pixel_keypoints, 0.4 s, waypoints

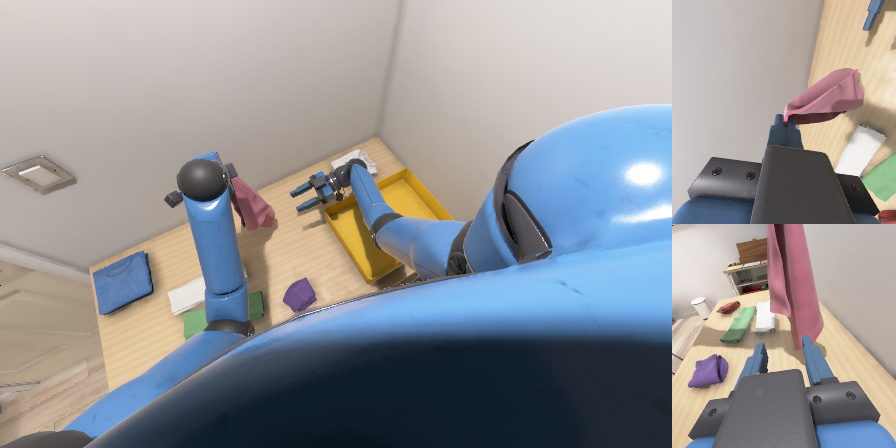R -131 -78 869, -89 46 7, -40 -84 37, 50. L -295 -127 652, -29 -23 93, 31 89 32, 3. Base. Camera 931, 0 -45 -89

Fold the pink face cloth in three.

L377429500387433502381416498 B500500500
